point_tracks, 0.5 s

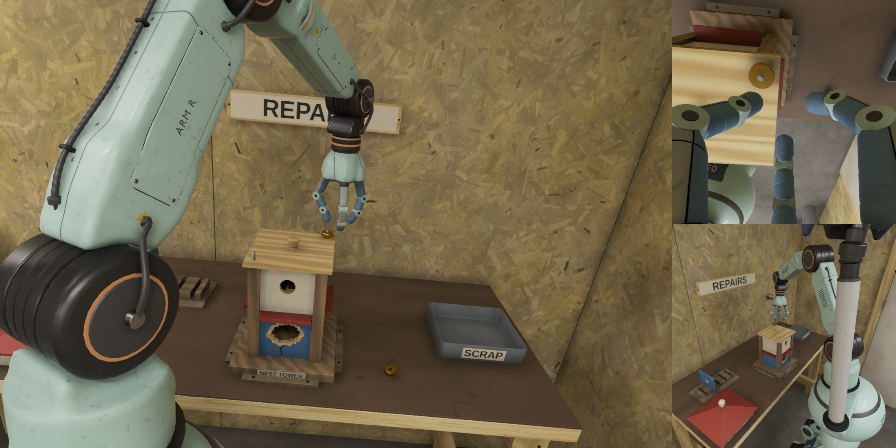R 8 -11 845, -8 92 37, 89 23 -39, 42, tips 0 -29 147, 25 14 147, -25 15 147. Base. Camera 610, 9 -92 -37
0: (343.2, 163.5, 0.800)
1: (325.9, 214.8, 0.857)
2: (351.6, 221.3, 0.832)
3: (0.000, -0.029, 0.147)
4: (0.025, 0.014, 0.147)
5: (-0.025, 0.015, 0.147)
base: (0.000, 0.000, 0.000)

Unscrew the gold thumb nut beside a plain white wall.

0: (331.1, 178.3, 0.832)
1: (316.1, 226.1, 0.893)
2: (338.5, 233.8, 0.862)
3: (0.000, -0.029, 0.146)
5: (-0.026, 0.015, 0.147)
